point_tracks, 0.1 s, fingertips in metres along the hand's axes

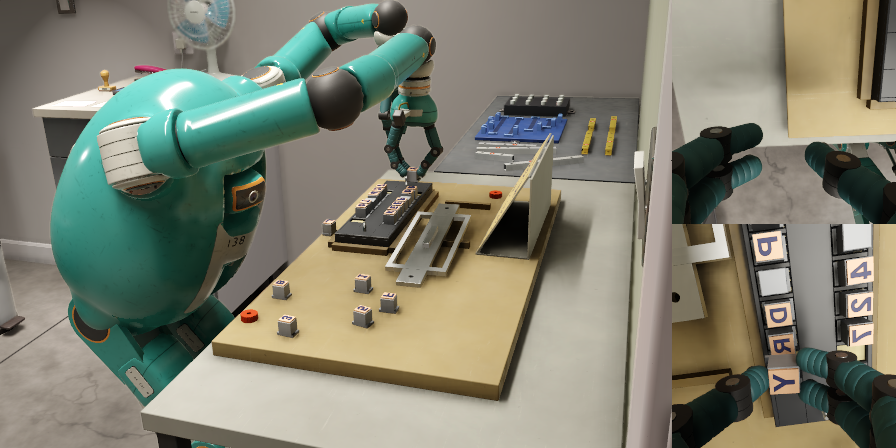R 150 -108 1471, 2 93 37, -91 -14 40, 16, tips 0 -17 145, 12 16 146, -12 16 146. L 126 -207 1650, 6 93 35, -44 34 -83, 27, tips 0 22 145, 12 -22 146, -12 -22 146. Base. Camera 539, -6 -93 -36
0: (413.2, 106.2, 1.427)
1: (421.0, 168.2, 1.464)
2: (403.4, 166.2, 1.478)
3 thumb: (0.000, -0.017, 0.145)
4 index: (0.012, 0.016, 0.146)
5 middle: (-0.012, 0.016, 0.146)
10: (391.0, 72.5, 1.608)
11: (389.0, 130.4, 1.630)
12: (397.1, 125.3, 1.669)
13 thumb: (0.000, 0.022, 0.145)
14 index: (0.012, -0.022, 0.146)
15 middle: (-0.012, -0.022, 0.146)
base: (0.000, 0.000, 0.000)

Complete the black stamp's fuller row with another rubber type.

0: (415.3, 109.6, 1.440)
1: (419.7, 170.4, 1.481)
2: (409.2, 169.4, 1.488)
3 thumb: (0.000, -0.014, 0.144)
4 index: (0.012, 0.013, 0.146)
5 middle: (-0.012, 0.014, 0.145)
10: (390.9, 72.8, 1.608)
11: (388.8, 130.7, 1.630)
12: (397.0, 125.6, 1.669)
